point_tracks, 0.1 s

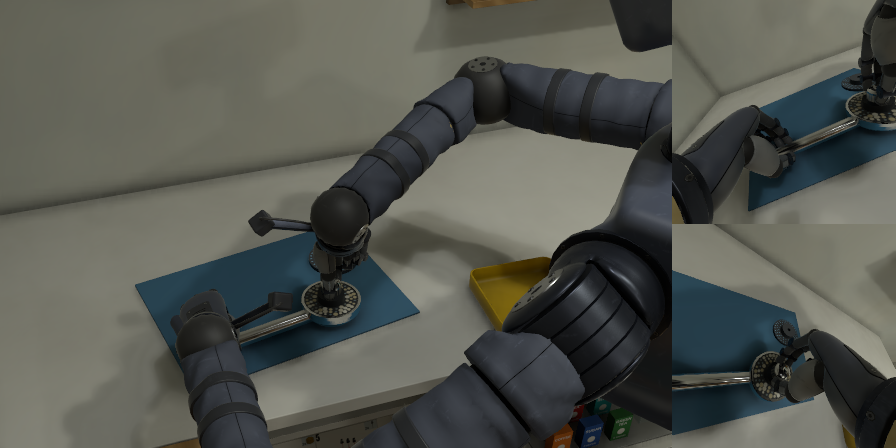R -8 87 1357, 0 81 59, 3 -59 81, 22, tips 16 29 124, 24 66 125, 6 66 125, -10 40 62, -21 40 56. L -150 161 1315, 18 51 84, 45 71 -54, 13, tips 15 -31 124, 21 -58 125, 5 -60 124, -12 -60 121, -28 -56 109. Base. Camera 926, 0 -81 -58
0: (329.5, 215.7, 1.287)
1: (328.9, 291.9, 1.340)
2: (329.9, 273.4, 1.374)
3: (0.016, 0.029, 0.124)
4: (0.024, 0.066, 0.125)
5: (0.006, 0.066, 0.125)
6: (-0.010, 0.040, 0.062)
7: (-0.021, 0.040, 0.056)
10: (203.3, 299.4, 1.214)
11: (233.6, 346.2, 1.306)
12: (224.5, 328.1, 1.324)
13: (0.015, -0.031, 0.124)
14: (0.021, -0.058, 0.125)
15: (0.005, -0.060, 0.124)
16: (-0.012, -0.060, 0.121)
17: (-0.028, -0.056, 0.109)
base: (0.000, 0.000, 0.000)

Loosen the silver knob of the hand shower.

0: (329.5, 216.0, 1.287)
1: (333.2, 288.3, 1.347)
2: (325.4, 277.4, 1.367)
3: (0.016, 0.044, 0.120)
4: (0.023, 0.059, 0.123)
5: (0.006, 0.057, 0.122)
6: (-0.010, 0.040, 0.059)
7: (-0.021, 0.040, 0.054)
10: (203.5, 299.7, 1.215)
11: (231.9, 343.0, 1.311)
12: (226.3, 332.0, 1.321)
13: (0.018, -0.060, 0.112)
14: (0.020, -0.045, 0.120)
15: (0.005, -0.047, 0.119)
16: (-0.012, -0.057, 0.120)
